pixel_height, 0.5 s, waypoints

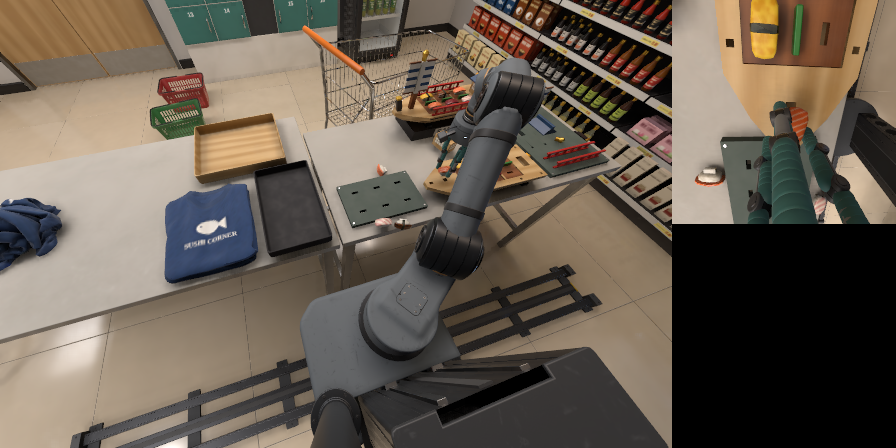R 400 631 629, -1 100 0, 88 0 -47, 39. Base. Camera 728, 0 85 53, 100 0 0

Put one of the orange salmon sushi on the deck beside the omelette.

R471172083501475499495 B500499500
